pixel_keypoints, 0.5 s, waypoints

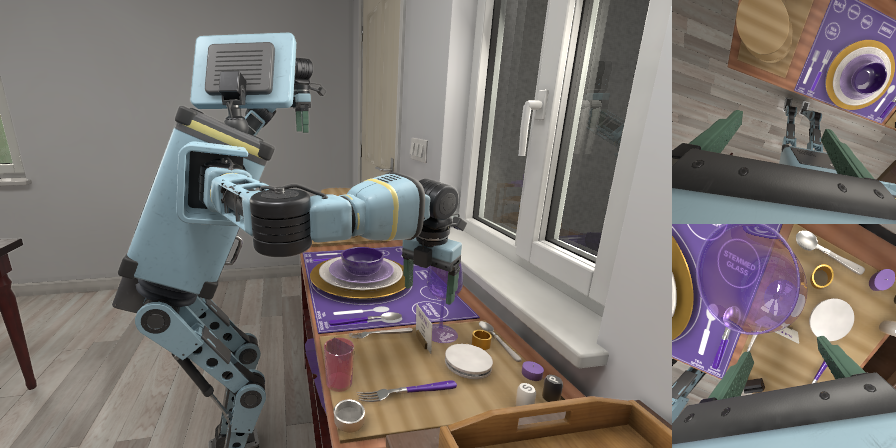R 202 142 804, 5 92 39, 74 23 -63, 89. L -125 -354 1375, 1 96 28, 28 27 -92, 110. Base. Camera 524, -1 -96 -29

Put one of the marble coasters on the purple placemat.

R634574438597637438662656459 L464306500
